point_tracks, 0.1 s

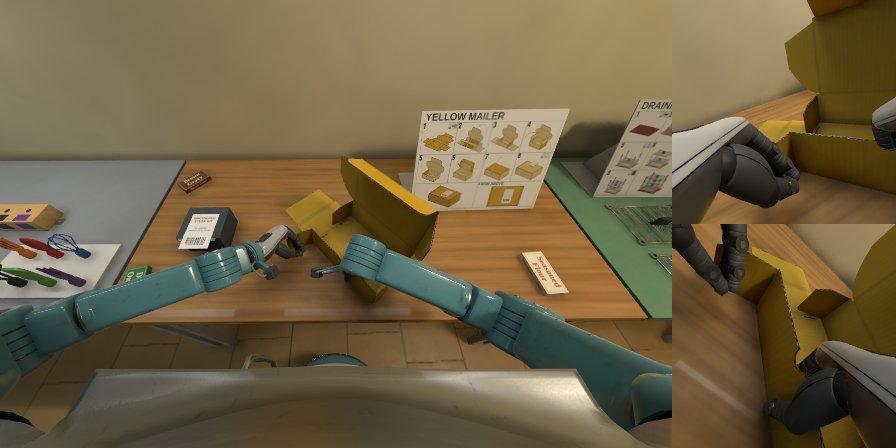R 36 138 603, -2 76 65, 7 -65 76, 0, tips 22 40 123, 19 53 124, 5 42 121. L -98 72 604, 51 43 75, -6 88 -47, 0, tips 14 -42 124, 21 -51 125, 4 -50 124. Base. Head 0 55. Camera 592, 0 -58 -82
0: (351.3, 243.2, 0.525)
1: (348.4, 277.4, 0.596)
2: (348.6, 271.3, 0.611)
3: (0.022, 0.040, 0.123)
4: (0.019, 0.053, 0.124)
5: (0.005, 0.042, 0.121)
10: (265.7, 231.9, 0.514)
11: (298.0, 253.3, 0.599)
12: (299.1, 246.4, 0.609)
13: (0.014, -0.042, 0.124)
14: (0.021, -0.051, 0.125)
15: (0.004, -0.050, 0.124)
base: (0.000, 0.000, 0.000)
head: (-0.001, 0.956)

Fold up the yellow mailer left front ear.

0: (350.6, 245.9, 0.534)
1: (347.9, 280.0, 0.603)
2: (348.0, 273.9, 0.618)
3: (0.019, 0.067, 0.109)
4: (0.020, 0.036, 0.115)
5: (0.005, 0.042, 0.120)
10: (259.9, 223.6, 0.534)
11: (293.2, 245.7, 0.615)
12: (294.6, 239.0, 0.624)
13: (0.015, -0.046, 0.123)
14: (0.021, -0.049, 0.125)
